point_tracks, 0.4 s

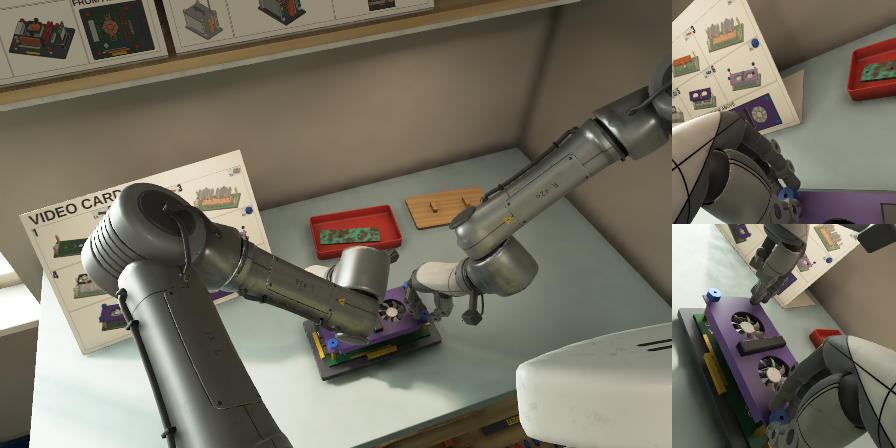R 172 170 984, 3 70 72, -79 -42 45, 7, tips 17 41 132, 25 65 135, 6 64 135, -11 44 68. L -27 164 999, 3 70 72, 79 42 -45, 7, tips 17 -40 133, 26 -62 135, 6 -65 135, -11 -43 67. Base. Camera 1734, -3 -70 -72
0: (432.0, 273.2, 0.899)
1: (431.9, 316.7, 0.978)
2: (419.3, 309.5, 0.991)
3: (0.017, 0.041, 0.132)
4: (0.025, 0.065, 0.135)
5: (0.006, 0.064, 0.135)
6: (-0.011, 0.044, 0.068)
10: (317.5, 268.4, 0.913)
11: (326.5, 311.6, 0.993)
12: (315.5, 304.6, 1.005)
13: (0.017, -0.040, 0.133)
14: (0.026, -0.062, 0.135)
15: (0.006, -0.065, 0.135)
16: (-0.011, -0.043, 0.067)
base: (0.000, 0.000, 0.000)

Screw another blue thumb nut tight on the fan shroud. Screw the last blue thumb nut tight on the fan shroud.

0: (431.0, 272.8, 0.899)
1: (426.2, 317.1, 0.978)
2: (422.8, 308.5, 0.992)
3: (0.019, 0.062, 0.124)
4: (0.023, 0.053, 0.131)
5: (0.006, 0.051, 0.129)
6: (-0.011, 0.045, 0.063)
10: (316.6, 268.2, 0.913)
11: (321.3, 312.2, 0.992)
12: (319.4, 303.7, 1.006)
13: (0.017, -0.049, 0.130)
14: (0.025, -0.058, 0.133)
15: (0.006, -0.059, 0.133)
16: (-0.011, -0.045, 0.062)
